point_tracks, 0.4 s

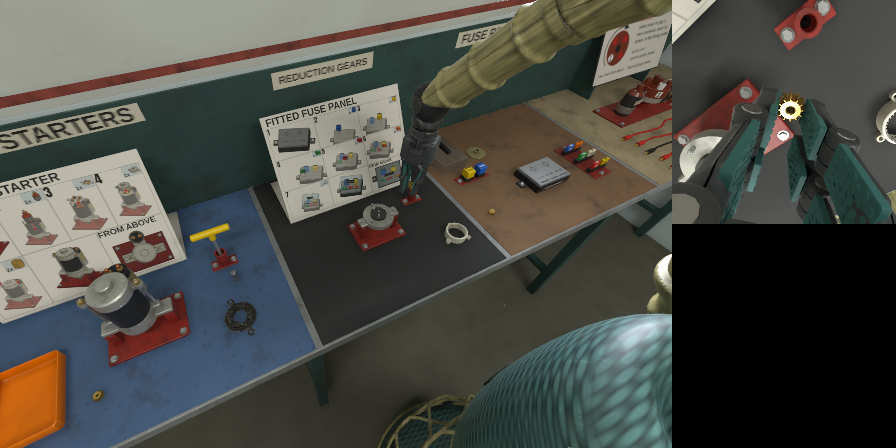R 203 -108 877, -3 69 72, 88 36 -31, 19. Camera 730, -1 -64 -77
0: (419.4, 144.8, 0.790)
1: (402.9, 180.9, 0.883)
2: (416.4, 185.4, 0.871)

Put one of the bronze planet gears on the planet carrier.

0: (396.8, 155.5, 0.748)
1: (385.9, 196.1, 0.830)
2: (393.7, 197.2, 0.828)
